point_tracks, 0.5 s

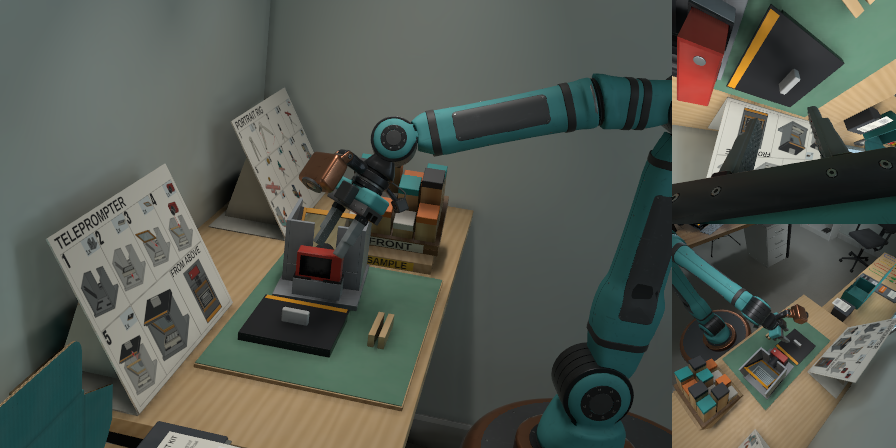R -10 38 1649, -53 85 -2, 58 34 -74, 53. Base. Camera 1542, 10 -93 -35
0: (364.0, 188.2, 1.651)
1: (318.6, 236.5, 1.676)
2: (341.5, 250.8, 1.622)
base: (0.000, 0.000, 0.000)

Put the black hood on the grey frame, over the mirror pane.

0: (377.8, 218.5, 1.607)
1: (326.9, 256.6, 1.654)
2: (334.0, 272.3, 1.591)
